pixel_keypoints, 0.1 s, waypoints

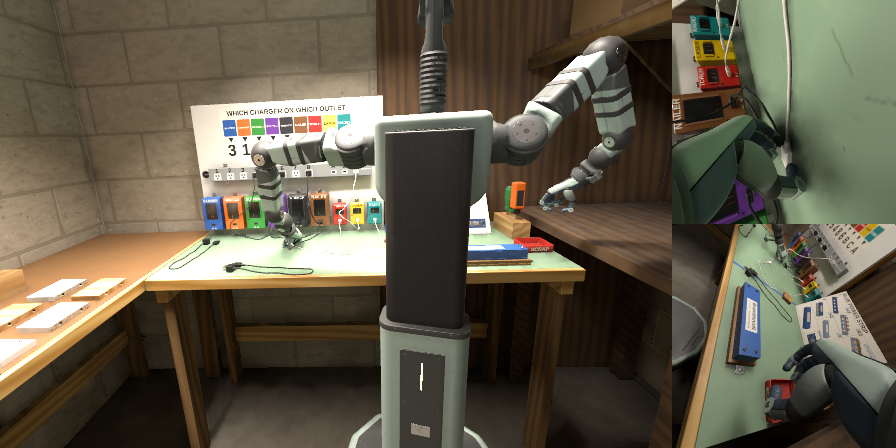R 705 -36 1084, 5 97 25, -74 -14 66, 14, tips 14 21 90, 14 58 91, 5 37 62, -9 33 55. L -197 92 1441, -43 63 65, -71 21 -68, 16, tips 13 -19 90, 14 -59 91, 5 -36 62, -8 -34 55. Base. Camera 447, -5 -97 -25

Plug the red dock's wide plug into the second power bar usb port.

R722426500722483503714481497t500499500i500499500m500500500r500500499 L463505500451532503455530497t501498501i500501501m500500500r500500499 B500500500
